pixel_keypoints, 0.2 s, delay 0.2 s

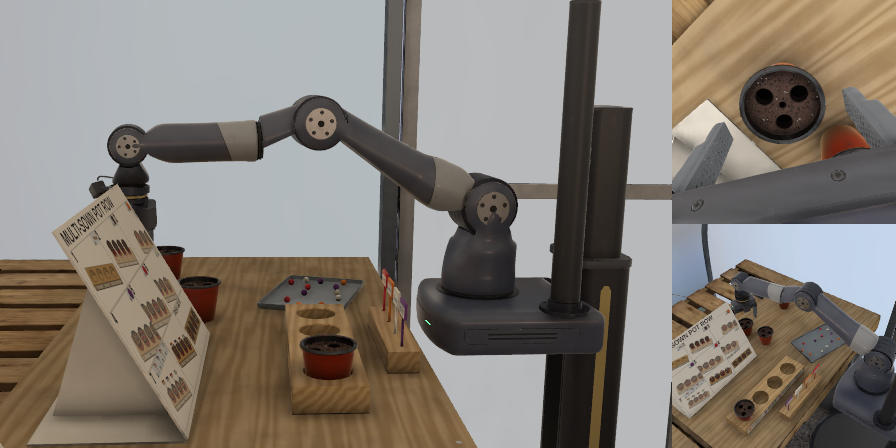R -370 80 1476, -2 98 18, 28 -16 95, 100. Base. Camera 447, 2 -98 -18

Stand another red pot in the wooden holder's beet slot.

R295496503278605503312581503 B500500500
